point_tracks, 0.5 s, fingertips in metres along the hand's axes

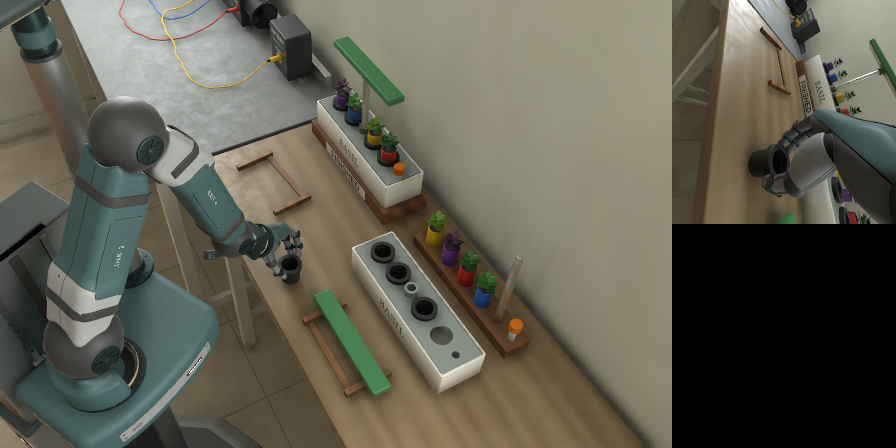R -102 82 1377, 31 68 66, 29 -73 62, 46, tips 16 16 124, 21 76 125, 4 77 125. Base. Camera 1154, 0 -65 -76
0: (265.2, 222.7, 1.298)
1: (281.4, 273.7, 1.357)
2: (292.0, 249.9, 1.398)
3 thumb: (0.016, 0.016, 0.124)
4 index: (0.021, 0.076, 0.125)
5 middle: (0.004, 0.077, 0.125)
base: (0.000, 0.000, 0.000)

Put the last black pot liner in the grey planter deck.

0: (265.8, 218.3, 1.285)
1: (283.4, 267.2, 1.349)
2: (291.7, 248.8, 1.380)
3 thumb: (0.016, 0.028, 0.122)
4 index: (0.021, 0.069, 0.124)
5 middle: (0.004, 0.072, 0.124)
